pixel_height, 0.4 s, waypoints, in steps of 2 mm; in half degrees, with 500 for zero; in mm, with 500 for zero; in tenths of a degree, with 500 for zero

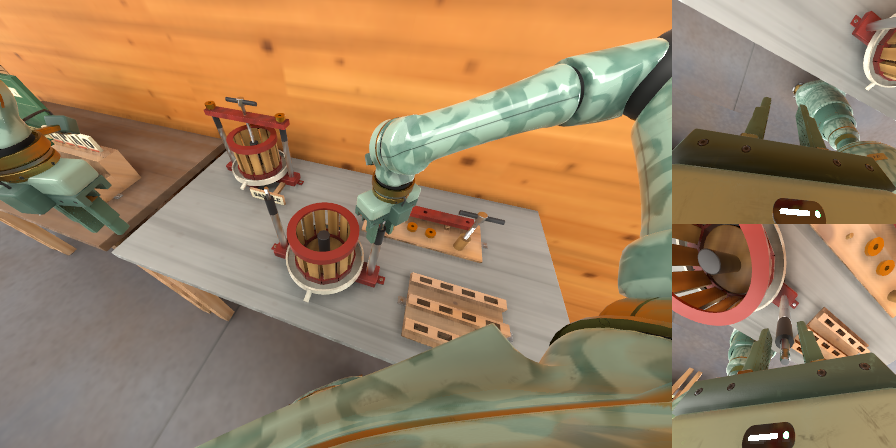R 95 391 290, 0 100 0, 86 0 51, 36. L -391 298 236, 0 100 0, 100 0 -10, 36. Base. Camera 1392, 0 78 62, 100 0 0

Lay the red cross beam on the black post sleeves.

R386211529500497500520 L105224547 B500500500
